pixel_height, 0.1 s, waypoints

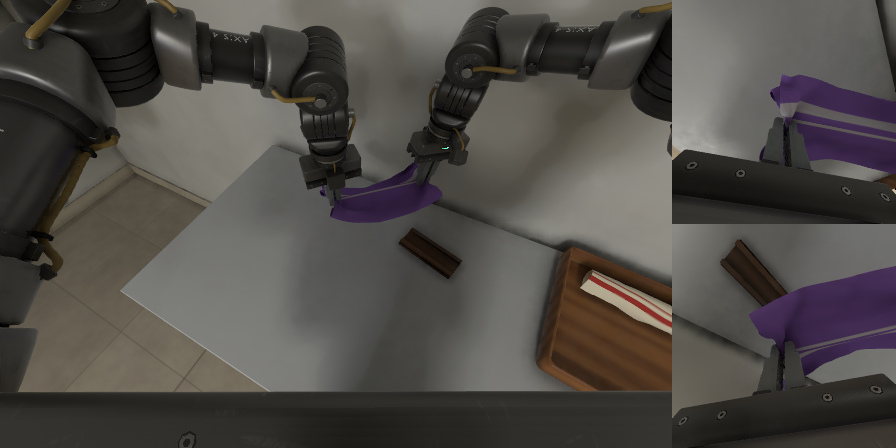R 204 462 465, -7 100 -2, -96 -7 -29, 5. L -4 461 403, 7 100 2, 96 -7 29, 5. Base. Head 0 54. Camera 667, 0 81 59, 100 0 0

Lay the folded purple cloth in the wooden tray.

R422177205500500500495 L333198205500500500496 B500500414 E500495
